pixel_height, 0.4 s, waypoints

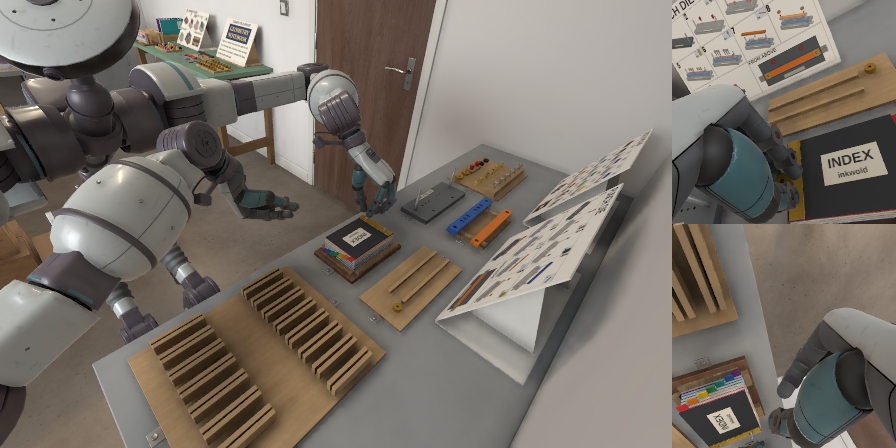R -86 440 606, 92 33 19, -38 83 41, 4, tips 21 41 153, 24 76 154, 9 54 93. L 118 484 691, 1 100 0, -88 1 48, 7, tips 21 -41 154, 34 -64 155, 9 -74 154. Base. Camera 584, 4 62 79, 100 -6 0

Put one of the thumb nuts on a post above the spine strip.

R287209143500500500501t500500500i500500500m500500500 L368206096500498501493t502490498i498506498m500504498 B500500500
